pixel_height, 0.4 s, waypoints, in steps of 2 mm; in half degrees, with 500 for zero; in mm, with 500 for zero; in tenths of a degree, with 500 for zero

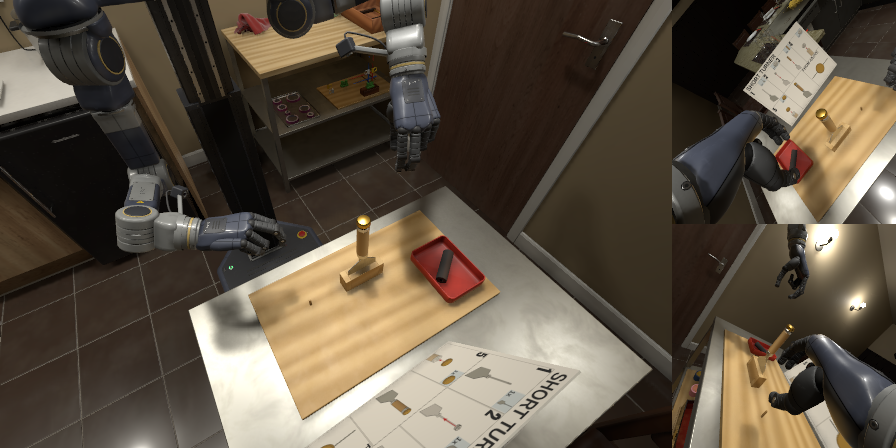R -159 546 386, 57 82 5, 81 -57 7, 44, tips 15 17 125, 24 76 126, 6 76 126, -10 40 66, -21 39 60. L 105 404 488, 0 100 0, -15 0 99, 45, tips 15 -16 125, 24 -77 126, 7 -77 125, -10 -40 66, -22 -39 59. Base. Camera 1521, -3 78 62, 100 4 0

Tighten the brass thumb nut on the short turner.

R268243488500500500501t500500500i500500500r500500500l501500499 L389167554500425500501t500501500i500500500m500499500r500500500l500500500 B500500500
